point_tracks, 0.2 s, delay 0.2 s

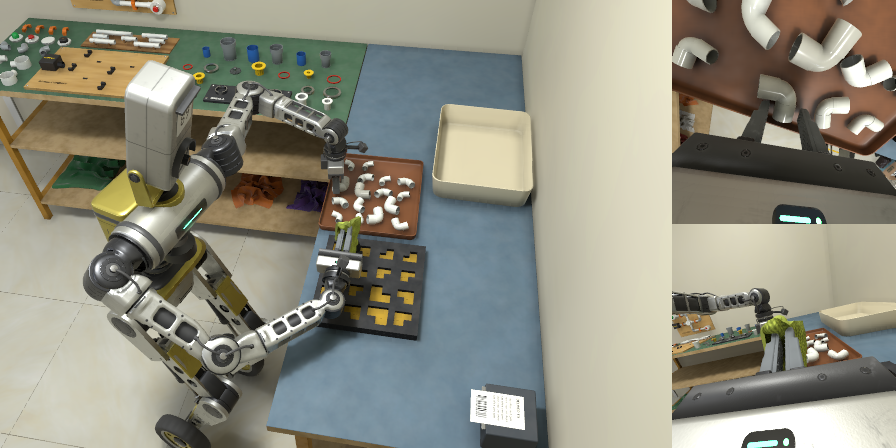R 27 18 1535, 19 -85 50, 98 13 -14, 6. L 1 -123 1843, 2 68 73, 1 73 -68, 40. Base. Camera 1292, -2 -68 -73
0: (336.9, 270.6, 1.475)
1: (340.6, 229.2, 1.537)
2: (350.3, 230.5, 1.533)
10: (334.6, 154.3, 1.755)
11: (335.3, 190.4, 1.822)
12: (335.2, 177.1, 1.863)
base: (0.000, 0.000, 0.000)

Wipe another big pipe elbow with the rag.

0: (336.9, 270.6, 1.475)
1: (340.9, 229.2, 1.537)
2: (350.0, 230.5, 1.533)
10: (334.6, 155.1, 1.757)
11: (335.3, 186.6, 1.838)
12: (335.2, 182.1, 1.852)
